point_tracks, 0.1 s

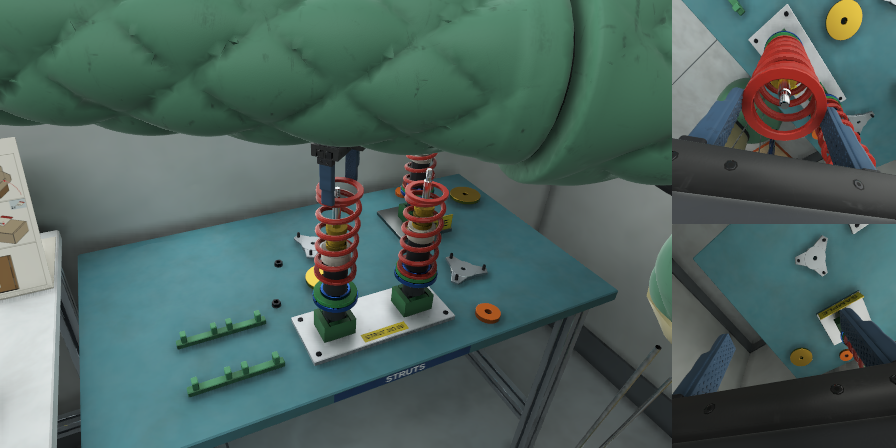R 399 -210 984, -1 83 55, -100 2 -6, 106. L 7 -63 818, -1 83 56, 45 -49 75, 77. Camera 744, 2 -83 -55
0: (551.2, 55.9, 0.918)
1: (566.4, 117.1, 0.988)
2: (504.8, 117.7, 0.981)
10: (340.2, 115.6, 0.751)
11: (351.6, 172.4, 0.854)
12: (325.6, 198.1, 0.782)

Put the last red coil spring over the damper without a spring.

0: (551.2, 55.9, 0.918)
1: (566.3, 117.1, 0.988)
2: (504.8, 117.6, 0.981)
10: (339.6, 132.5, 0.767)
11: (349.6, 187.6, 0.866)
12: (326.4, 211.5, 0.800)
